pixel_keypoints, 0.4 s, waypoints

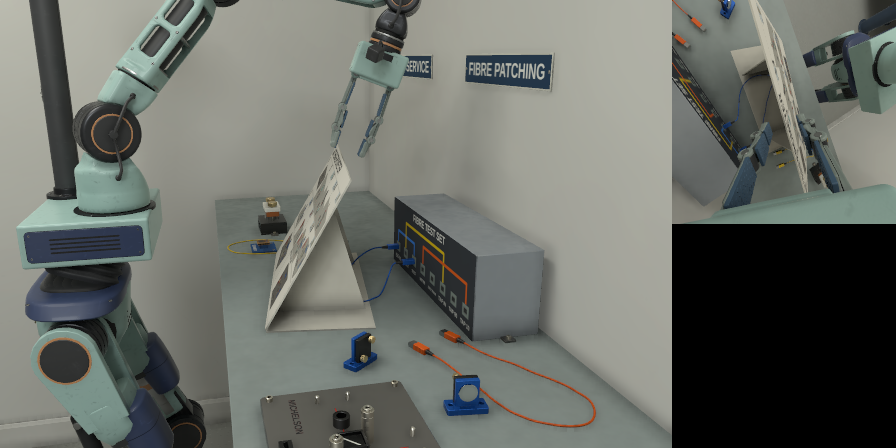R 28 -161 1180, -34 91 23, -94 -32 -13, 45. Base. Camera 460, -1 -96 -27

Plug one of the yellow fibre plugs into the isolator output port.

R531324511516417510487394508 B500500500
